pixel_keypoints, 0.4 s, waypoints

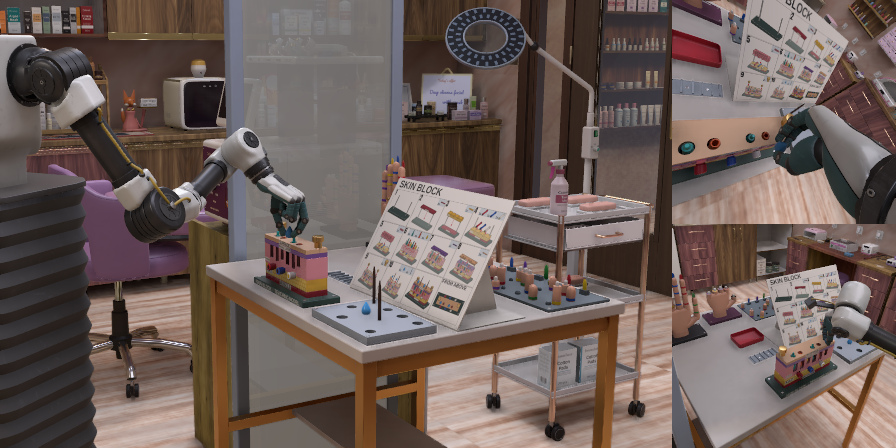R -110 17 2143, 0 98 19, 99 3 -17, 11, tips 15 35 124, 24 61 125, 6 60 125, -10 43 56, -22 42 51. Base. Camera 588, 0 -98 -19

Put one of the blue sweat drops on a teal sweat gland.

R443405545440478543447477546t500510496i499495499m500494498r500500500l501499500 B500500500
